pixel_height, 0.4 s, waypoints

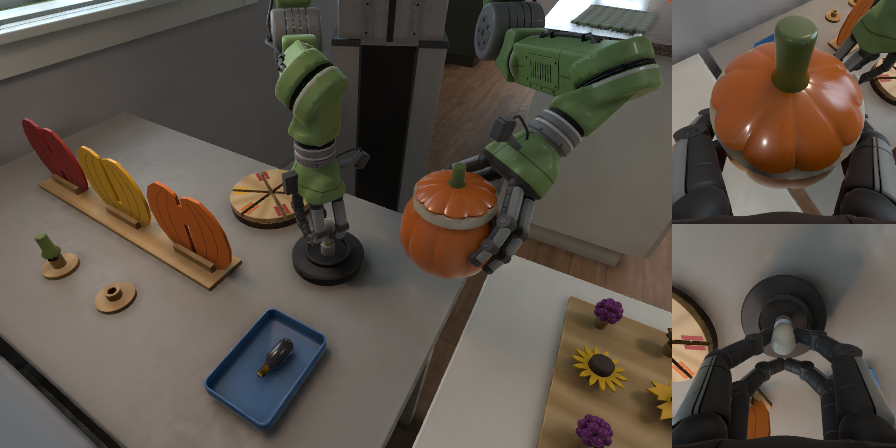R -31 452 493, 0 100 1, 50 1 -87, 18, tips 19 -17 146, 18 17 146, -18 6 142, -18 -5 142. L 163 356 400, -65 72 -24, -34 0 94, 121, tips 19 69 148, 18 -68 147, -18 -67 147, -18 68 147. Base. Camera 528, 0 66 75, 100 0 0

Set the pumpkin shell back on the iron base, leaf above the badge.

R316229077500544500485t500517493i500475489m500489494r500512494 L455224174500500500485t498481504i504547502m504538503r502450501 B500500500
